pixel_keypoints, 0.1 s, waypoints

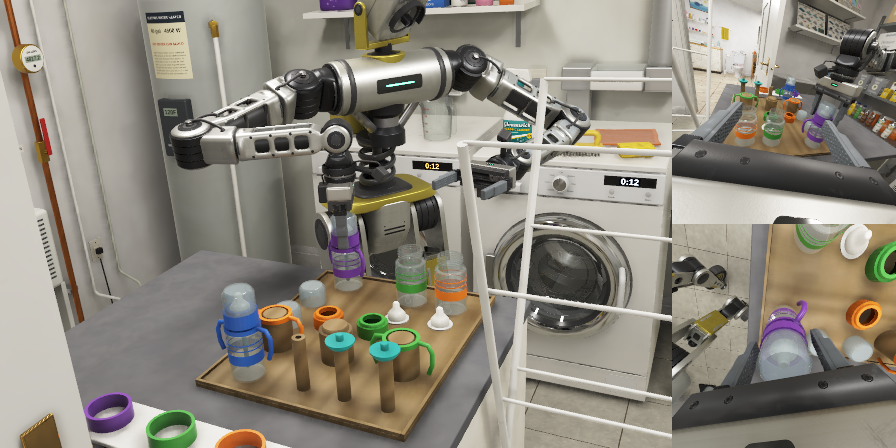R 18 24 1428, 8 93 35, -8 35 -93, 72. L 256 -72 1429, -70 31 -64, -70 -20 68, 110. Base. Camera 655, -8 -93 -36

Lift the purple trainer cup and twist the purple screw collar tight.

R503431499508508487507522513 L656423500598438500650454500 B500500500
